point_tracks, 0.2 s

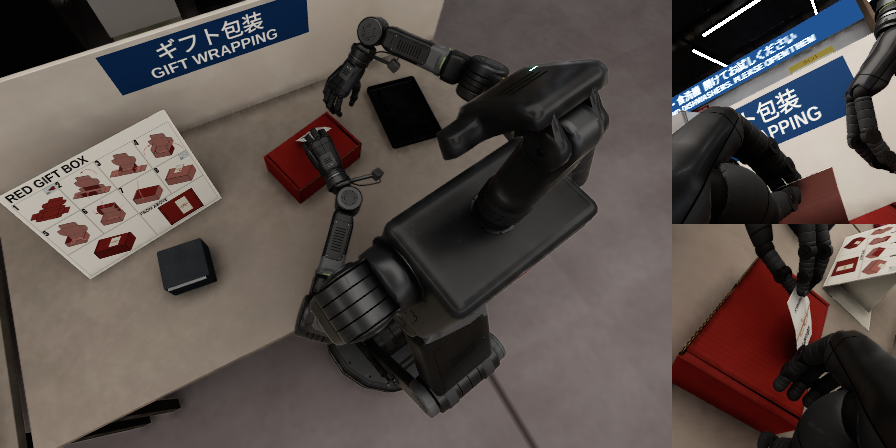R 27 -347 1124, 0 38 92, -75 61 -25, 36, tips 15 21 124, 22 73 125, 4 73 125, -12 73 122, -27 76 109. L -46 -246 1058, -28 -58 77, 35 68 64, 0, tips 15 -41 123, 21 -51 125, 4 -51 125, -13 -46 121, -27 -49 110. Base. Camera 1818, 1 -39 -92
0: (345.3, 76.2, 1.013)
1: (351.2, 101.1, 1.131)
2: (337.0, 111.1, 1.117)
3: (0.015, 0.021, 0.124)
4: (0.022, 0.073, 0.125)
5: (0.004, 0.073, 0.125)
6: (-0.012, 0.073, 0.122)
7: (-0.027, 0.076, 0.109)
10: (330.0, 153.6, 0.965)
11: (319.9, 137.8, 1.064)
12: (317.1, 131.9, 1.051)
13: (0.015, -0.041, 0.123)
14: (0.021, -0.051, 0.125)
15: (0.004, -0.051, 0.125)
16: (-0.013, -0.046, 0.121)
17: (-0.027, -0.049, 0.110)
base: (0.000, 0.000, 0.000)

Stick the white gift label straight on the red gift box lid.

0: (345.5, 76.1, 1.013)
1: (351.4, 101.1, 1.131)
2: (337.1, 111.1, 1.116)
3: (0.015, 0.022, 0.124)
5: (0.004, 0.072, 0.125)
7: (-0.027, 0.075, 0.109)
10: (332.7, 160.7, 0.980)
11: (322.6, 144.5, 1.078)
12: (319.9, 138.7, 1.066)
13: (0.016, -0.050, 0.120)
14: (0.020, -0.043, 0.121)
15: (0.005, -0.046, 0.123)
16: (-0.012, -0.047, 0.121)
